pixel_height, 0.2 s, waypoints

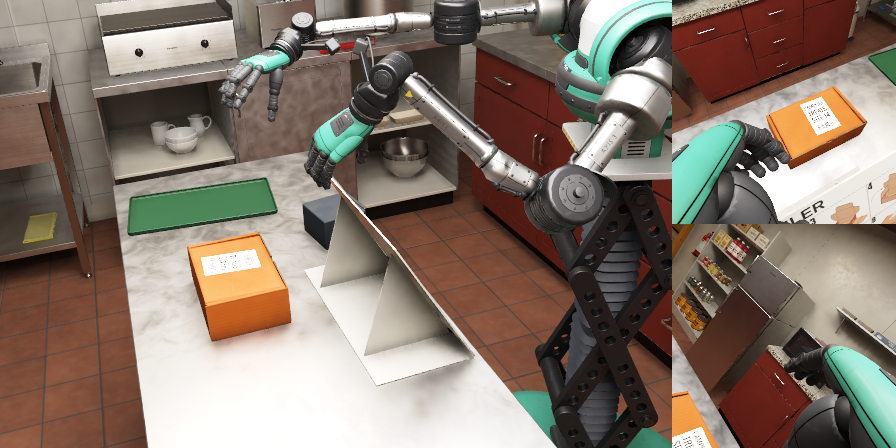R -195 474 1411, -32 86 -40, -50 -51 -70, 96, tips 15 -12 123, 21 105 124, 4 106 125, -13 107 122, -28 105 102. L -21 505 1177, 9 87 48, 96 -21 20, 58, tips 15 -10 124, 21 -83 126, 4 -84 125, -13 -84 122, -27 -85 109. Base. Camera 842, -3 47 88, 100 6 0

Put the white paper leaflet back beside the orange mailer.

R253108368t500500500i500499500m500500500r500500500l500500500 L355153368500500500518t500511500i500489500m500489500r500489500l500491498 B500500500
